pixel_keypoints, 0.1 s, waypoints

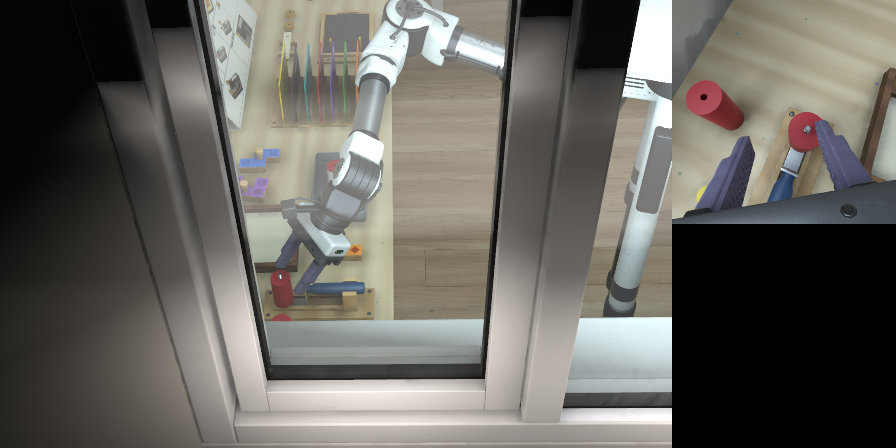R -77 88 1745, -50 74 45, -52 -67 53, 55. Base. Camera 1433, -6 -68 -73

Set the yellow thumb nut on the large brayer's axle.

R495517476489613489463576484 B500500500
